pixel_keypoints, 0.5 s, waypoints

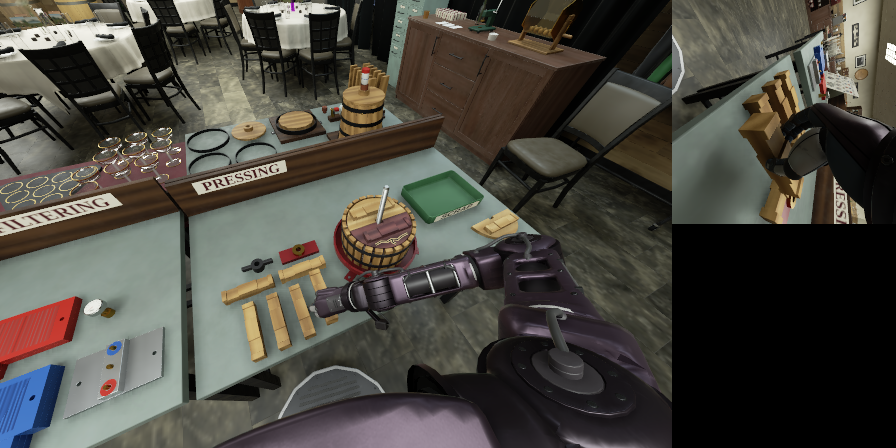R -29 212 607, -20 17 96, -92 31 -25, 26, tips 14 18 104, 20 57 105, 6 57 105, -8 36 47, -18 35 43. Base. Head -14 52. Camera 1446, 0 -62 -78

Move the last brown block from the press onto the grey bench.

R497633538494617528483623534t501524492i499487497m499488496r500500500l500500500 B500500500
